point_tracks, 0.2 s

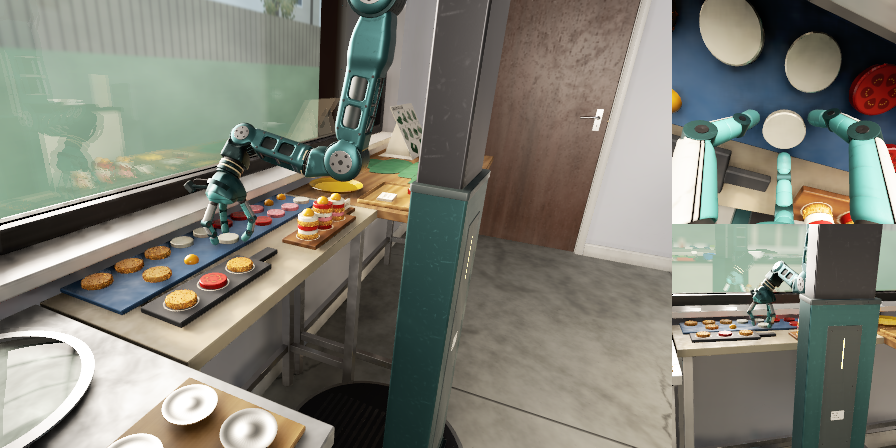R -272 27 1045, -4 94 34, 58 -26 78, 65, tips 0 -41 152, 35 20 152, -35 20 152. Base. Camera 426, 4 -94 -35
0: (225.1, 187.6, 1.003)
1: (214.1, 238.4, 1.012)
2: (240.2, 228.9, 1.078)
3: (0.000, -0.041, 0.152)
4: (0.035, 0.020, 0.152)
5: (-0.035, 0.020, 0.152)
base: (0.000, 0.000, 0.000)

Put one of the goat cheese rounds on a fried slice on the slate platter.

0: (225.2, 187.8, 1.003)
1: (214.2, 238.6, 1.011)
2: (240.3, 229.1, 1.077)
3: (0.000, -0.040, 0.152)
4: (0.034, 0.020, 0.152)
5: (-0.034, 0.020, 0.152)
